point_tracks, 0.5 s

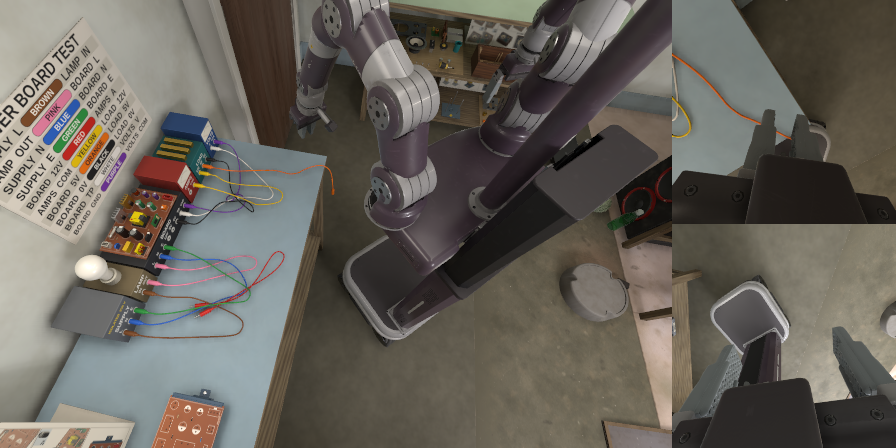R 507 -393 934, -3 44 90, 97 -20 13, 94. L -95 -291 963, -17 26 95, 81 -51 29, 19. Base. Camera 872, 4 -44 -90
0: (525.3, 56.8, 0.826)
1: (485.1, 96.1, 0.926)
2: (518.9, 90.8, 0.941)
10: (307.8, 106.0, 0.849)
11: (309.8, 127.3, 0.969)
12: (299.3, 132.7, 0.957)
base: (0.000, 0.000, 0.000)

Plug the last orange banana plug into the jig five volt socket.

0: (525.4, 56.8, 0.826)
1: (485.1, 96.1, 0.926)
2: (518.9, 90.8, 0.941)
10: (311.9, 111.1, 0.858)
11: (308.4, 131.0, 0.976)
12: (300.6, 138.5, 0.961)
